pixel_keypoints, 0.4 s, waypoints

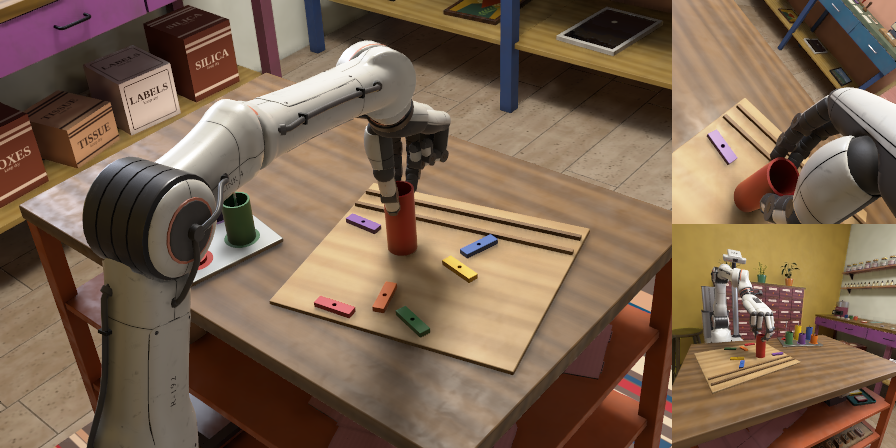R 95 -50 1433, 10 82 57, 30 -57 77, 39, tips 21 35 176, 33 95 178, 8 96 178, -14 58 84, -30 58 76. Base. Camera 902, -10 -81 -57

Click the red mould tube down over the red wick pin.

R544309483546426488553405480t503530491i498486496m500485495r499502496l500501497 B500500500
